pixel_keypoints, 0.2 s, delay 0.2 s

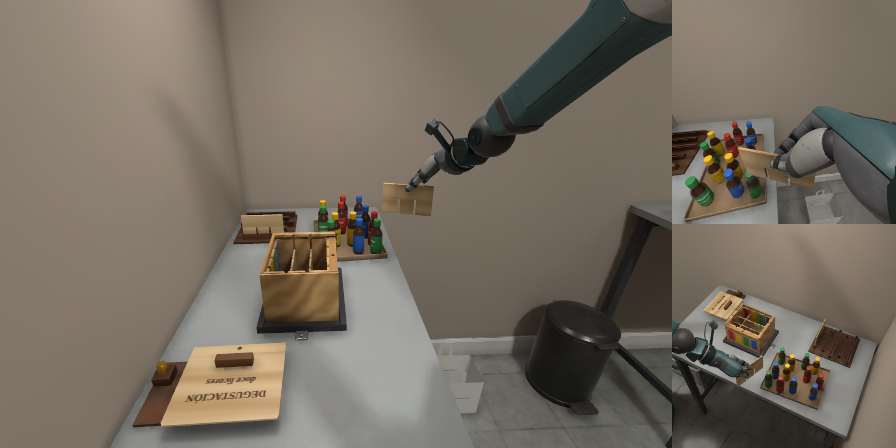R 183 -93 771, -61 57 55, 39 -39 83, 0, tips 15 38 125, 17 53 126, 7 44 70. Base. Camera 1254, -1 -91 -42

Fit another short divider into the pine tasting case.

R605388479564442477566438478t501504499i500496499m500500501 B500500500
